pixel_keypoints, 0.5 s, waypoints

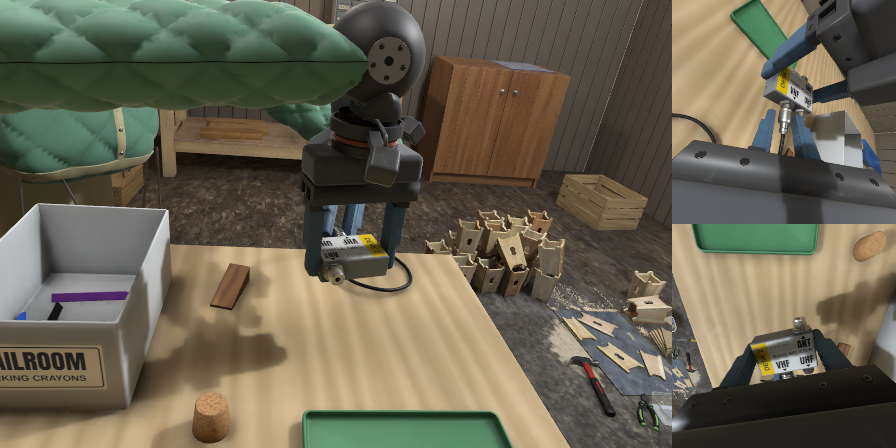R 15 37 528, -10 90 42, -94 6 -35, 75. L 0 12 579, -18 85 -50, -72 -45 -52, 25. Camera 372, 10 -89 -44

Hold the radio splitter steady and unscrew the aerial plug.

R527387497548544494477554502 L449394450486527520515500483
